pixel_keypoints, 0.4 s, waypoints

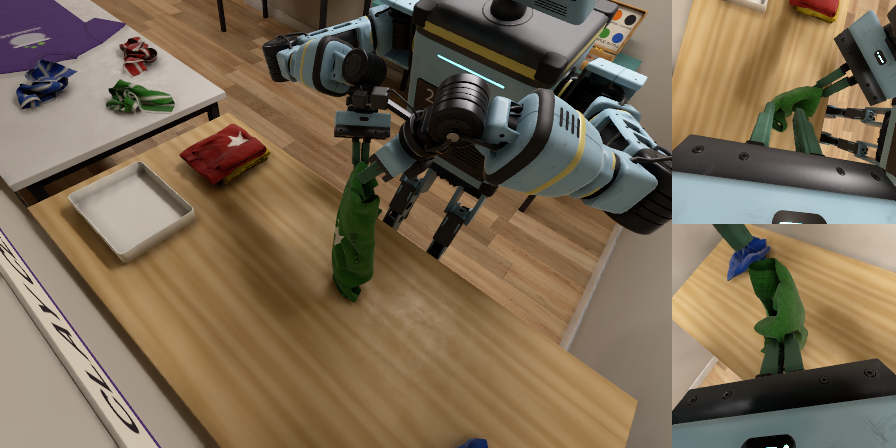R 50 -108 758, -4 99 11, -99 -3 -10, 4. L 63 -94 644, -47 25 85, 64 -56 52, 26. Base. Camera 844, 10 -62 -78

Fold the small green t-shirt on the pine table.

R525335500527423500518422500 L577376499545406509522435489 B500500500
